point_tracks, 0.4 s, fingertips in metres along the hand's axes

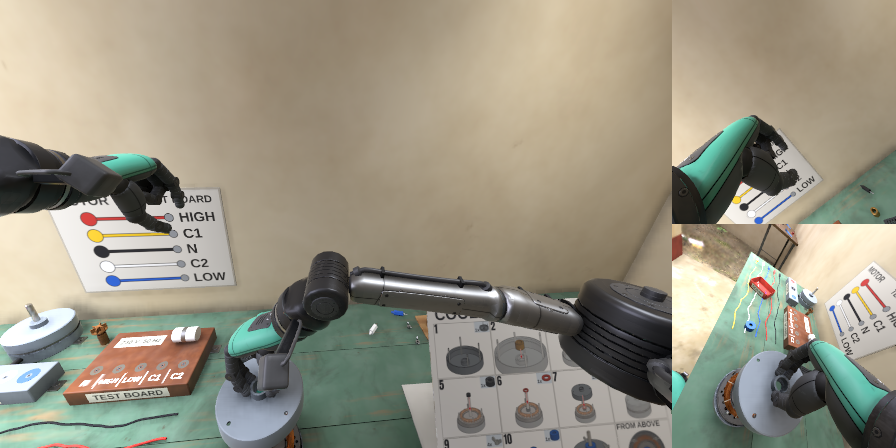R -118 246 366, -2 93 37, -97 -11 23, 22, tips 15 27 124, 24 62 125, 6 65 125, -10 43 56, -22 41 51. L -260 -17 378, 4 56 83, -7 83 -55, 19, tips 15 -23 124, 15 -71 125, 7 -43 74, -10 -41 66, -21 -39 60. Base. Camera 1367, 1 -93 -37
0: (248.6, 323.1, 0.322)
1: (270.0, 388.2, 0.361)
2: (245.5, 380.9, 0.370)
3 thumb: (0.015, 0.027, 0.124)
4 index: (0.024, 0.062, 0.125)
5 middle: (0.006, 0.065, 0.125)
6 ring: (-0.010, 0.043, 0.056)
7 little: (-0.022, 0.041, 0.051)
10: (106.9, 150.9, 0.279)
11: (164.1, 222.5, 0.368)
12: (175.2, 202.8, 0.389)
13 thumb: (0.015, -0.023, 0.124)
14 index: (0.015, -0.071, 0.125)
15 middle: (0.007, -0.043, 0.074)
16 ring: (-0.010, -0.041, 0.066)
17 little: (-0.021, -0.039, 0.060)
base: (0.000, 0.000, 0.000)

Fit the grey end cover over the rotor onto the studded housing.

0: (245.7, 346.7, 0.321)
1: (262.9, 408.0, 0.361)
2: (247.1, 403.2, 0.367)
3 thumb: (0.016, 0.045, 0.119)
4 index: (0.023, 0.055, 0.123)
5 middle: (0.006, 0.054, 0.121)
6 ring: (-0.011, 0.043, 0.056)
7 little: (-0.021, 0.041, 0.052)
10: (106.9, 150.8, 0.279)
11: (164.1, 222.5, 0.367)
12: (175.3, 202.8, 0.389)
13 thumb: (0.015, -0.024, 0.124)
14 index: (0.015, -0.070, 0.125)
15 middle: (0.007, -0.044, 0.074)
16 ring: (-0.010, -0.041, 0.065)
